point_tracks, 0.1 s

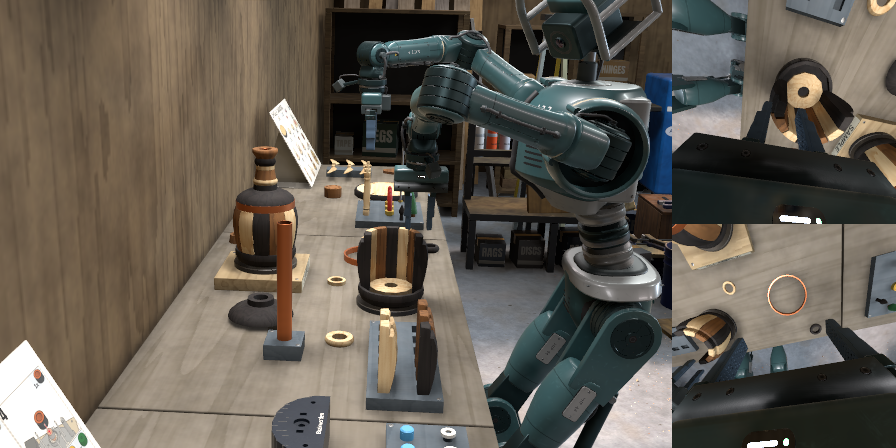R 87 -204 1916, -1 96 27, 7 -27 96, 110. L 175 -1 1650, -2 96 27, -100 -4 5, 34. Base. Camera 634, 2 -96 -27
0: (371.2, 90.9, 1.883)
1: (369.4, 144.6, 1.853)
2: (371.1, 135.9, 1.978)
10: (420.4, 166.8, 1.617)
11: (404.8, 222.0, 1.651)
12: (430.2, 222.9, 1.648)
base: (0.000, 0.000, 0.000)

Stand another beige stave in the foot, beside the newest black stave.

0: (371.3, 90.8, 1.883)
1: (369.5, 144.6, 1.853)
2: (371.1, 135.8, 1.978)
10: (417.6, 162.9, 1.571)
11: (401.7, 219.8, 1.604)
12: (427.8, 220.7, 1.602)
